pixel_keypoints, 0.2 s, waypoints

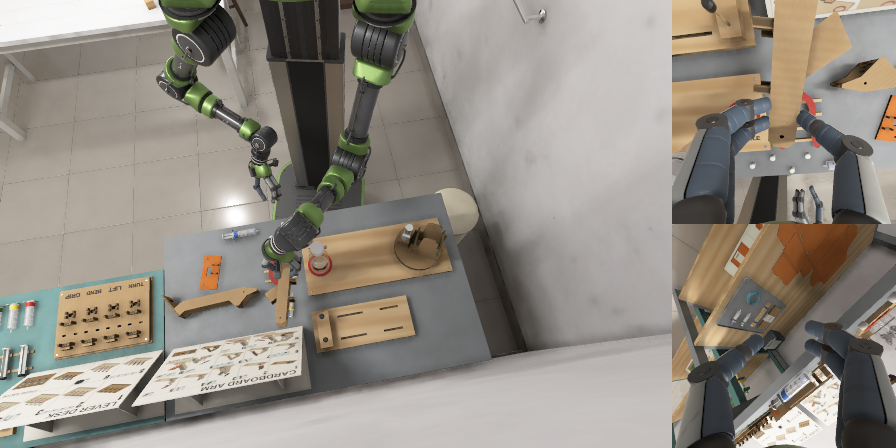R -254 -100 1459, 22 89 40, 77 9 -63, 45, tips 0 -32 146, 12 31 147, -12 31 147. L -156 140 1164, 5 56 83, -100 1 5, 25, tips 0 22 144, 12 -21 146, -12 -21 146. Base. Camera 2096, -1 -37 -93

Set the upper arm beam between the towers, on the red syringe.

R415417533417461527430460542t500500500i500500500m500500500 L423517521426547519435547520t500472486i500523490m500524490 B500500500
